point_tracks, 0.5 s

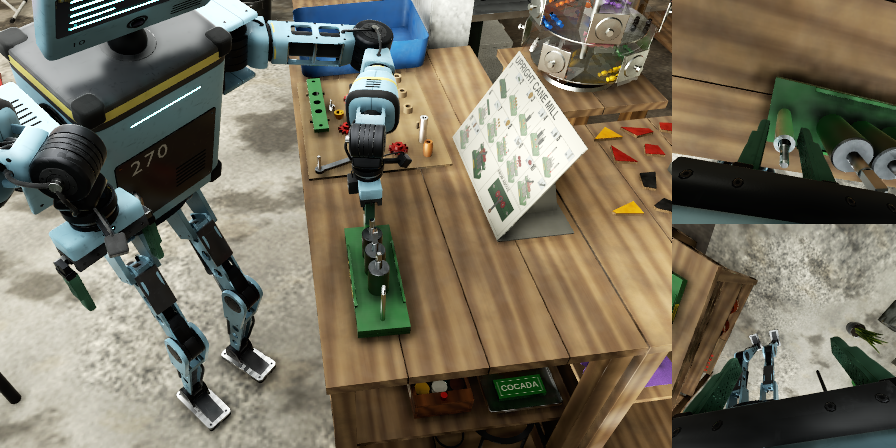R -310 74 822, 4 70 71, -63 57 -53, 110. L 76 -25 1311, 5 70 71, 8 71 -70, 36. Base. Camera 1012, -4 -71 -71
0: (93.8, 214.7, 0.737)
1: (157.6, 247.3, 0.857)
2: (83.4, 302.5, 0.788)
10: (367.1, 172.4, 1.226)
11: (369.1, 220.5, 1.292)
12: (366.1, 203.9, 1.331)
base: (0.000, 0.000, 0.000)

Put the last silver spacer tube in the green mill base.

0: (93.9, 214.7, 0.737)
1: (157.6, 247.3, 0.857)
2: (83.4, 302.5, 0.788)
10: (371.0, 142.6, 1.193)
11: (372.8, 193.4, 1.259)
12: (369.6, 177.2, 1.298)
